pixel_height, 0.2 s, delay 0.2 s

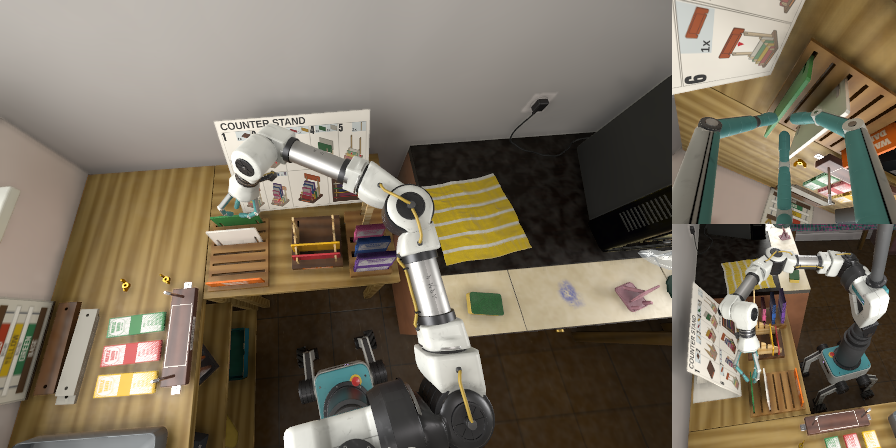R -311 765 349, -44 90 -4, 8 -1 -100, 19, tips 0 -16 200, 14 8 199, -13 8 199. Camera 891, 0 93 37, 100 0 0

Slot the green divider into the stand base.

R234216088500500500501i501500500m500500500
